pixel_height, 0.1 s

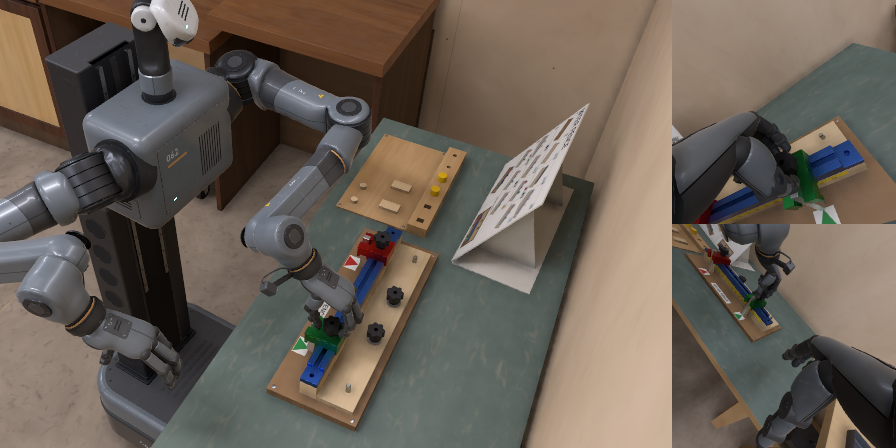R -272 998 663, 0 100 0, 100 0 -9, 96, tips 17 -13 122, 29 106 123, 6 107 125, -18 107 121. L 52 1066 808, 0 100 1, -96 0 26, 35, tips 17 -21 124, 26 -72 125, 6 -72 125, -13 -40 66. Camera 1179, 4 70 71, 100 -6 0

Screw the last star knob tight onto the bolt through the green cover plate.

R140361182t500500500i500500500m500500500r500500500 L330324113500501500492t500496500i499506500m500506500r500500499
